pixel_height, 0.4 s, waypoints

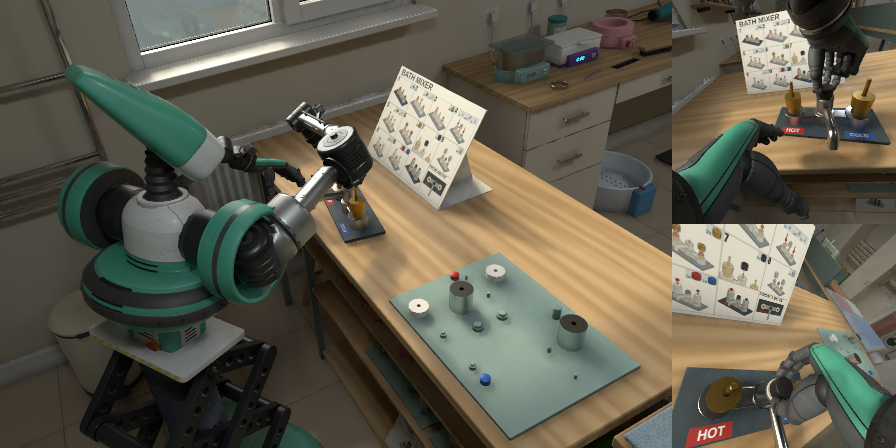R -45 816 1347, 0 100 1, 97 0 -25, 29, tips 14 24 124, 24 67 125, 6 69 125, -10 43 56, -22 41 51. L -217 853 1363, 36 89 -29, -70 5 -71, 96, tips 15 12 123, 21 -106 124, 4 -106 125, -13 -107 122, -28 -104 102. Base. Camera 927, -6 58 81, 100 10 0

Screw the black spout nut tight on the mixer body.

R346180110500397501505t500498500i500504500m500502500r500499504l500499503 L288192073 B500500500
